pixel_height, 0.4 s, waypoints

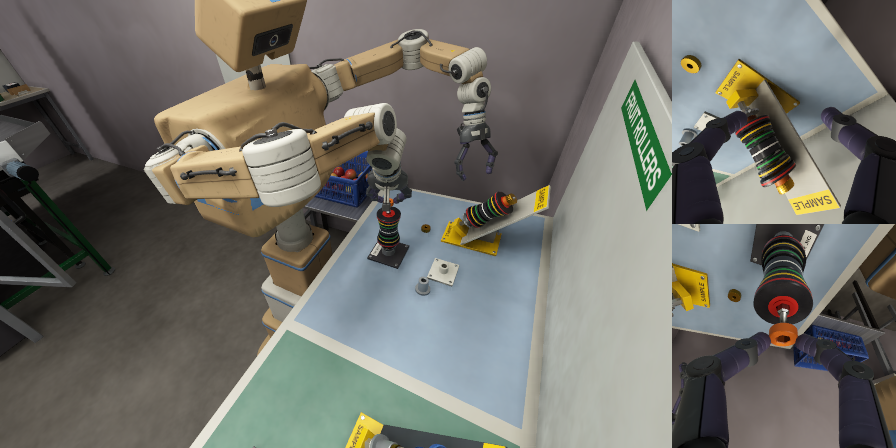R 85 493 662, 8 87 48, -98 -2 20, 23, tips 0 -21 146, 0 19 146. L 376 540 822, 8 94 -33, 97 0 25, 70, tips 0 43 146, 0 -43 147. Base. Camera 704, -7 65 76, 99 11 0

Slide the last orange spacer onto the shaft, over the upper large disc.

R387206186499501501486t500505498i500492497 L475172164500500500501t500500500i500499500
